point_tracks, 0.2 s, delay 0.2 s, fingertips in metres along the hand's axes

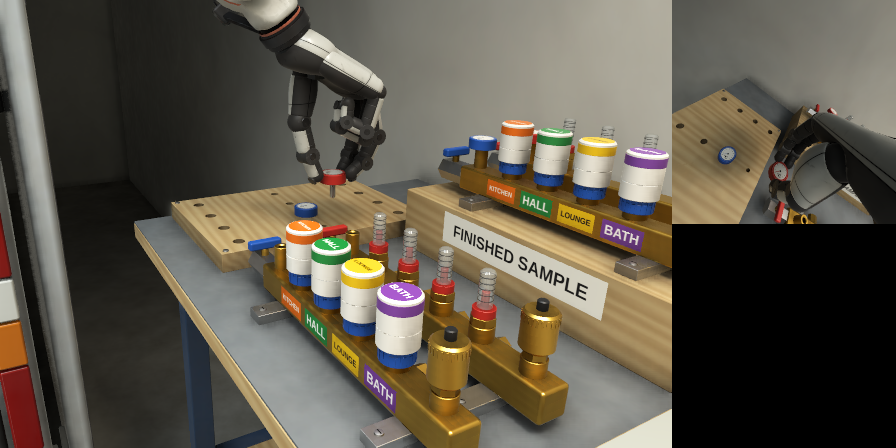R -5 -81 834, -1 94 34, 86 -16 48, 30, tips 22 41 177, 34 92 178, 9 91 178, -14 60 79, -31 59 72. Base. Camera 1202, 2 -94 -34
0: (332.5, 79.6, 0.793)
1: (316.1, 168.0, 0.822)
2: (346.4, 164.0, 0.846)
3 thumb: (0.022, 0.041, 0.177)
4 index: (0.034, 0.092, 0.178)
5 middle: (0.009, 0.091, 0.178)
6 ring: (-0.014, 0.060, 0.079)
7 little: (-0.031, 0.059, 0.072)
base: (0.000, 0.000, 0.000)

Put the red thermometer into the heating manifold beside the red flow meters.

0: (350.7, 84.6, 0.714)
1: (336.4, 181.4, 0.747)
2: (359.6, 178.1, 0.763)
3 thumb: (0.022, 0.057, 0.173)
4 index: (0.033, 0.084, 0.176)
5 middle: (0.009, 0.084, 0.175)
7 little: (-0.030, 0.059, 0.072)
base: (0.000, 0.000, 0.001)
